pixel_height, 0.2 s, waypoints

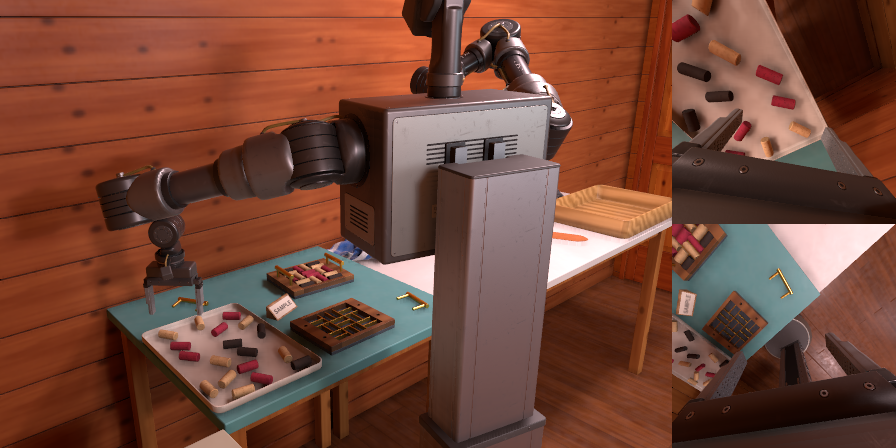R 219 414 1464, 0 100 0, 99 0 17, 110. L -405 649 1301, 0 100 0, -100 0 7, 110. Base. Camera 766, 0 32 95, 100 1 0

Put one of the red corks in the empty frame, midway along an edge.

R422195352 L176315098500500500460 B500500500
